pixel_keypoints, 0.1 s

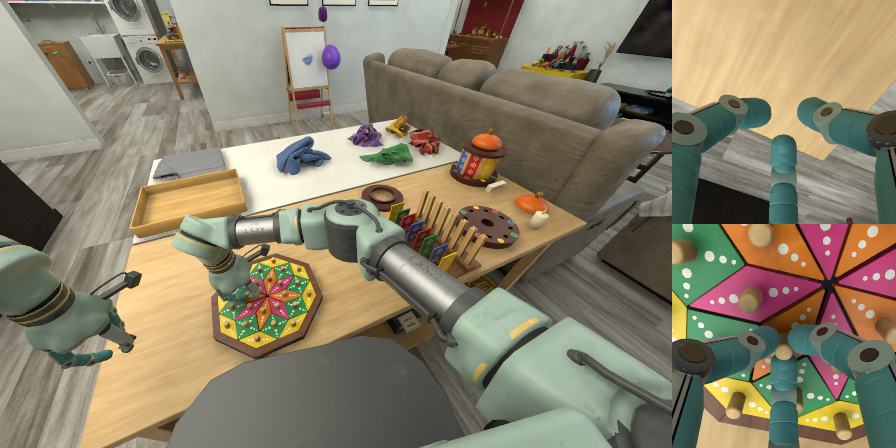R -233 181 611, 7 66 75, 12 74 -66, 8, tips 0 -12 146, 11 6 147, -10 6 146. L -417 230 442, -1 73 69, 99 9 -9, 20, tips 0 19 146, 15 -9 146, -15 -9 147. Base. Head -12 43. Camera 587, 0 -73 -68

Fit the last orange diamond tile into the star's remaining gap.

R392567503412593507410612498t500498500i502501500m498500500 L222627462283675469266672468t500500500i500500500m500500500 B500500500
